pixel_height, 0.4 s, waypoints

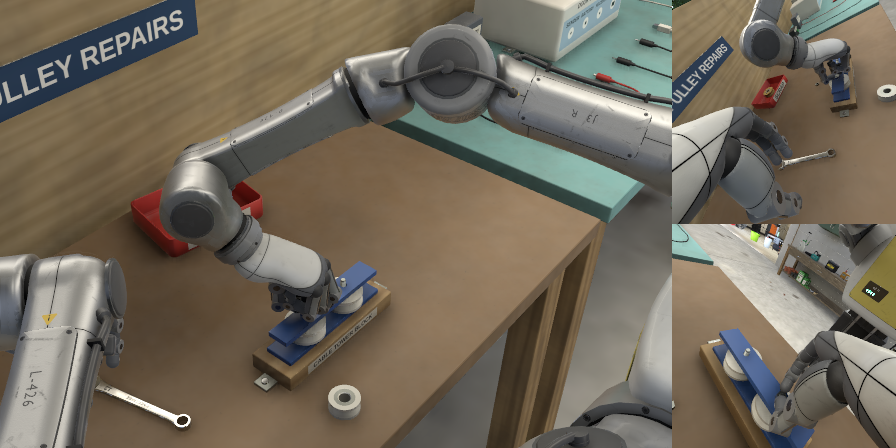R -36 785 818, 8 99 13, 98 -5 -19, 0, tips 18 40 122, 19 63 123, 7 48 69, -11 45 61. L -251 682 609, 0 100 0, -8 0 -100, 43, tips 14 -21 134, 26 -80 135, 7 -81 135, -11 -43 71. Base. Camera 861, 0 61 79, 100 -1 0

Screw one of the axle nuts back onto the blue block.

R304310074499602501500t500507498i501494497m500500500r500500500 L094376178500500500501t500500500i500500500m500500500r500500500 B500500500
